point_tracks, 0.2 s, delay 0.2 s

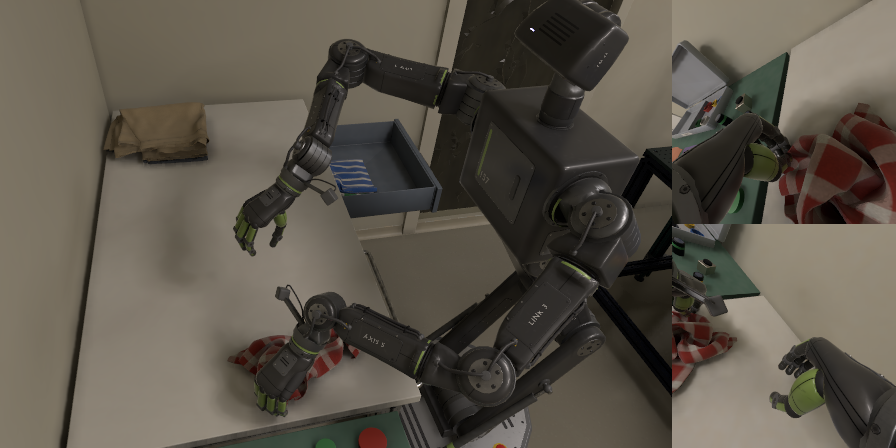R -157 46 1110, -16 76 63, -81 26 -52, 36, tips 15 22 124, 21 72 126, 4 72 125, -13 73 122, -28 75 109. L -121 340 1018, -8 76 65, 73 -40 56, 0, tips 16 -45 121, 21 -57 125, 4 -54 123, -13 -54 122, -28 -56 109. Base. Camera 1759, 6 -75 -66
0: (266.1, 200.6, 1.034)
1: (273.1, 240.9, 1.124)
2: (250.0, 248.2, 1.095)
3: (0.015, 0.022, 0.124)
4: (0.021, 0.072, 0.126)
5: (0.004, 0.072, 0.125)
6: (-0.013, 0.073, 0.122)
7: (-0.028, 0.075, 0.109)
10: (273.8, 360.4, 0.940)
11: (277.7, 393.0, 1.024)
12: (269.6, 399.0, 1.013)
13: (0.016, -0.045, 0.121)
14: (0.021, -0.057, 0.125)
15: (0.004, -0.054, 0.123)
16: (-0.013, -0.054, 0.122)
17: (-0.028, -0.056, 0.109)
base: (0.000, 0.000, 0.000)

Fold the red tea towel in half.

0: (266.4, 200.3, 1.034)
1: (273.3, 240.7, 1.124)
2: (250.1, 248.0, 1.095)
3: (0.014, 0.021, 0.124)
4: (0.021, 0.073, 0.126)
6: (-0.013, 0.074, 0.122)
7: (-0.028, 0.076, 0.109)
10: (273.1, 351.0, 0.923)
11: (277.6, 384.8, 1.006)
12: (269.4, 390.9, 0.995)
13: (0.017, -0.058, 0.115)
14: (0.021, -0.048, 0.121)
15: (0.004, -0.051, 0.122)
16: (-0.013, -0.053, 0.122)
17: (-0.028, -0.055, 0.109)
